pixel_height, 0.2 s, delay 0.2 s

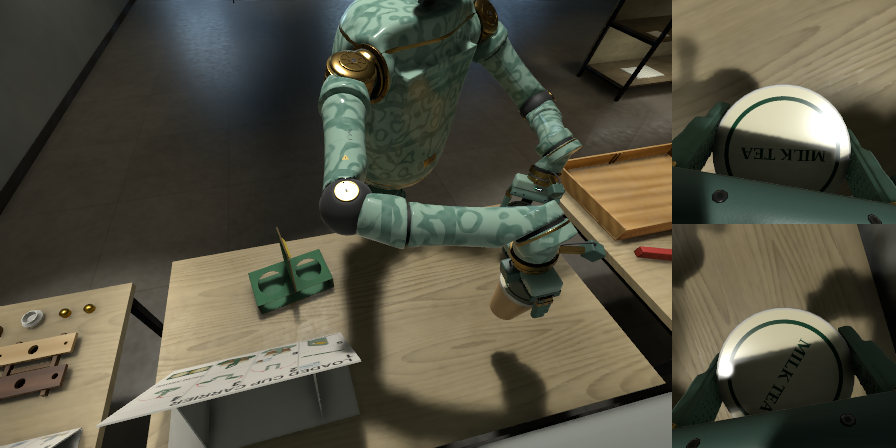R 369 564 299, 33 94 2, 10 -1 -100, 91. L 500 661 557, -14 94 -30, -91 1 43, 90. Base. Camera 826, -1 77 64, 100 1 0

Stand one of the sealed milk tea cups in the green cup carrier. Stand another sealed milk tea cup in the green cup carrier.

R524288264500500500490 L509207178500521501490
